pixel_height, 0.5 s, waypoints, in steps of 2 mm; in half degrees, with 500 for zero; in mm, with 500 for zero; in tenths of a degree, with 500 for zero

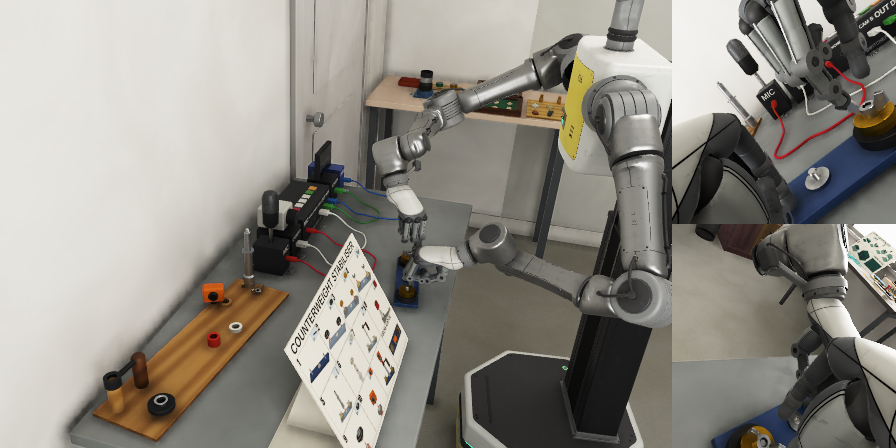R 216 806 1402, 0 100 -1, 44 0 -90, 17, tips 15 28 134, 16 75 136, 7 47 80, -11 43 71. L 220 860 1287, -34 94 7, 92 35 -19, 0, tips 22 -47 87, 18 -58 134, 6 -47 80, -11 -43 71. Base. Camera 1703, 1 48 88, 100 -3 0

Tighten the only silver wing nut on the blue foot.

R408247439500500500488t501510498i501490498m500500498r500500499 L414288415499500497500t500501500i503516493m500500500r500500500 B500500500
